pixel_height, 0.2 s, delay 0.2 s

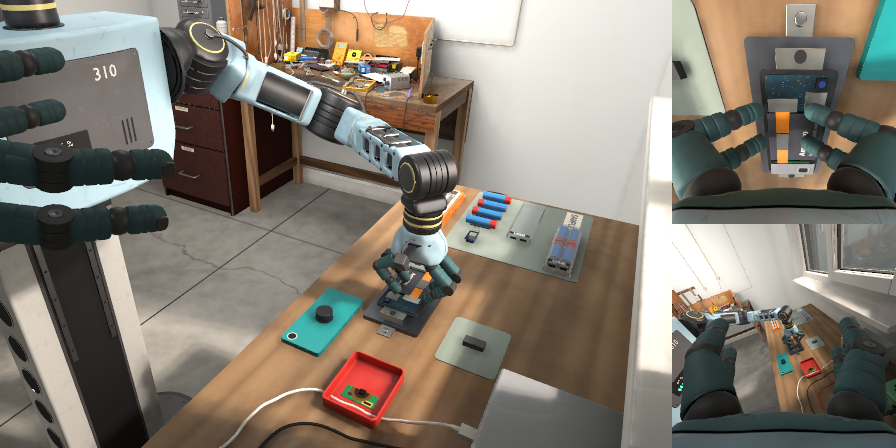R -151 101 289, 66 11 74, 69 28 -66, 112, tips 19 -66 131, 19 66 131, -19 66 131, -19 -66 131. L 135 510 661, 0 100 -1, -86 0 50, 35, tips 19 26 110, 19 -26 110, -19 -25 109, -19 25 109. Base. Camera 531, 0 49 87, 100 -1 0

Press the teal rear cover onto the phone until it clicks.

R089134430 L400291036497536493501t500501500i500500500m500500500r500500500 B500500500
